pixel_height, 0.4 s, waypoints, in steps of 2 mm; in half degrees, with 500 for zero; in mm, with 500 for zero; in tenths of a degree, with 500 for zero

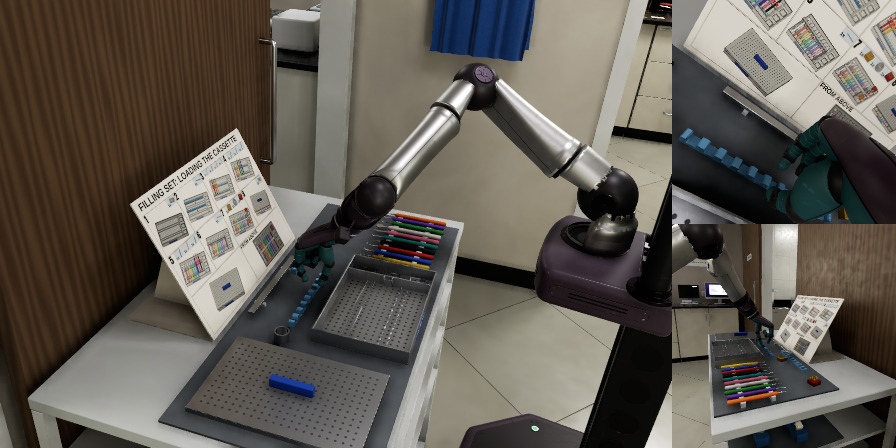R -12 734 1096, 0 100 0, -94 0 35, 10, tips 15 28 125, 15 64 126, 6 44 75, -10 40 66, -21 39 59. Base. Camera 1646, 2 48 88, 100 -5 0

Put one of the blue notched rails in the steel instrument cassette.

R311288442500500500500t500500500i500500500m500500499r500500500l500500499 B500500500
